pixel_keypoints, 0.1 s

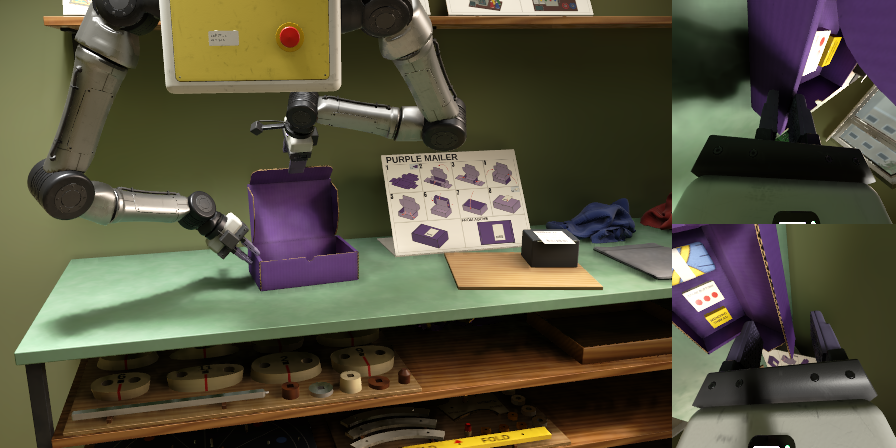R -106 -165 1605, -18 59 78, -24 -80 55, 60. L -209 74 1566, 70 61 37, 65 -76 1, 16. Base. Camera 534, -1 -97 -25

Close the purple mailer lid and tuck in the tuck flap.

R458337517457410505451381511 L377502500418541500411554500 B500500500
